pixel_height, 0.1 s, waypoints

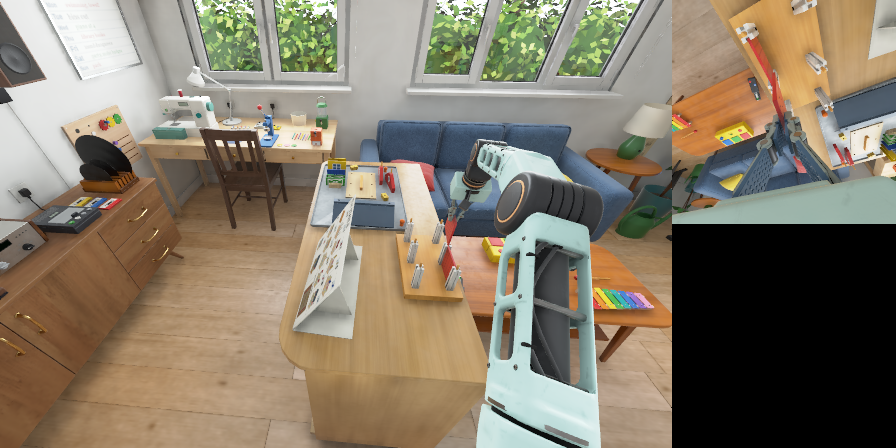R 398 551 717, 8 94 33, -98 0 22, 5. Base. Camera 811, 0 63 77, 100 0 0

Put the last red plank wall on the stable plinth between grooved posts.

R453215260500500499495 B510474518
